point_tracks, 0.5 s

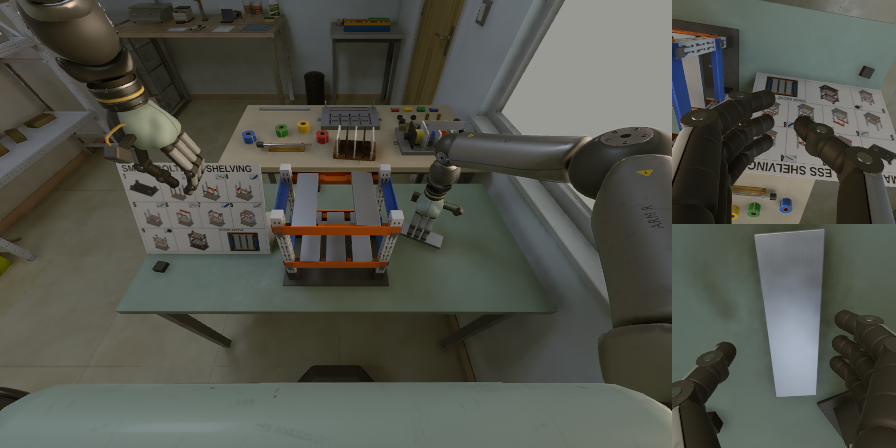R 295 3 801, 0 63 78, -45 70 -56, 86, tips 0 -53 145, 23 51 147, 0 51 147, -23 50 147. L -302 -86 446, 0 62 79, -100 5 -4, 17, tips 0 18 145, 23 -17 146, 0 -16 146, -23 -16 147. Base. Head 0 52. Camera 1418, 0 -62 -79
0: (430.0, 199.7, 0.708)
1: (422.6, 213.7, 0.831)
2: (415.4, 234.8, 0.771)
3: (0.000, -0.053, 0.145)
4: (0.023, 0.051, 0.147)
5: (0.000, 0.051, 0.147)
6: (-0.023, 0.050, 0.147)
10: (138.7, 119.3, 0.351)
11: (170.7, 179.5, 0.445)
12: (189.9, 178.7, 0.446)
13: (0.000, 0.018, 0.145)
14: (0.023, -0.017, 0.146)
15: (0.000, -0.016, 0.146)
16: (-0.023, -0.016, 0.147)
base: (0.000, 0.000, 0.000)
head: (-0.001, 0.901)

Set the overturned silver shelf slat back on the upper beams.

0: (429.3, 199.6, 0.707)
1: (422.0, 213.5, 0.831)
2: (414.6, 234.8, 0.771)
4: (0.023, 0.052, 0.147)
6: (-0.023, 0.051, 0.147)
10: (138.9, 119.2, 0.351)
11: (171.0, 179.5, 0.445)
12: (189.9, 178.7, 0.446)
14: (0.023, -0.016, 0.146)
